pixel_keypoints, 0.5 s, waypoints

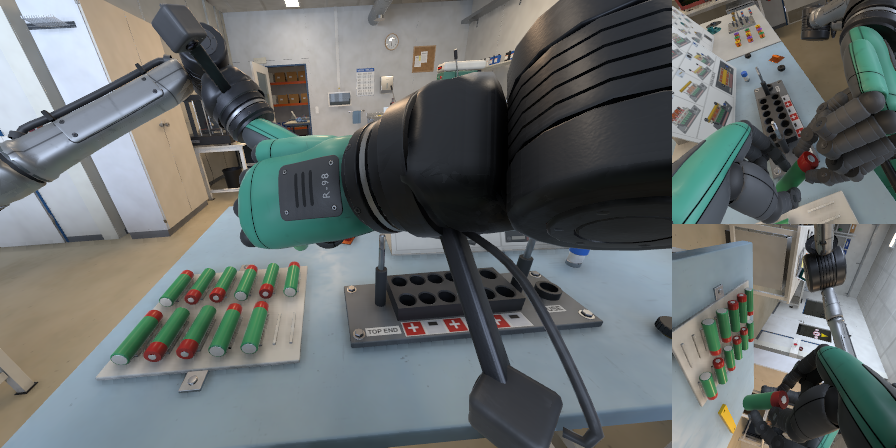R -41 2 254, -10 7 99, -99 5 -11, 6, tips 15 33 124, 16 62 125, 7 45 63, -10 42 57, -22 41 52. L -42 8 293, 2 100 9, -99 2 -10, 12, tips 15 -27 124, 16 -62 125, 7 -45 62, -11 -43 56, -22 -42 51. Base. Head 9 4. Camera 270, -6 -90 -43

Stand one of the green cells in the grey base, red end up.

R450474450471496473451498475t502518494i502484495m500500500r500500500l500501499 L462352501448503501481502504t500505500i499491500m500500508r500502506l501502508 E500501
